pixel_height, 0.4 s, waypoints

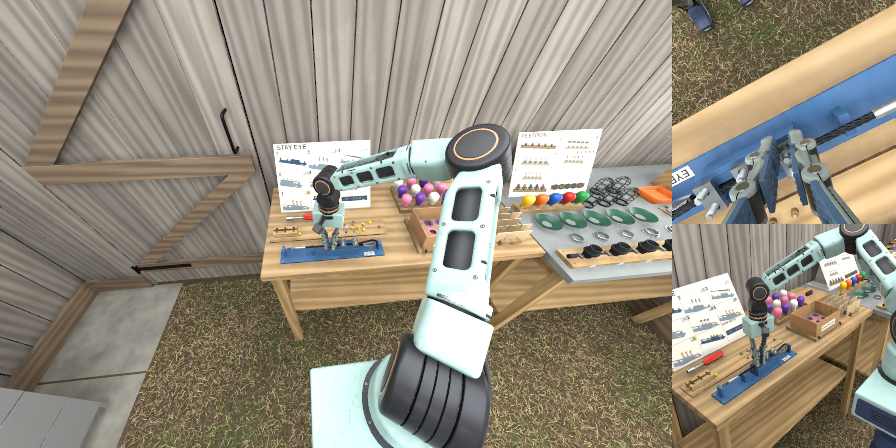R -23 646 510, 0 100 1, -99 0 12, 12. Base. Camera 725, 0 73 69, 100 0 0

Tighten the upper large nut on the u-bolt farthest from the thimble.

R327242081500587501496 B500500500
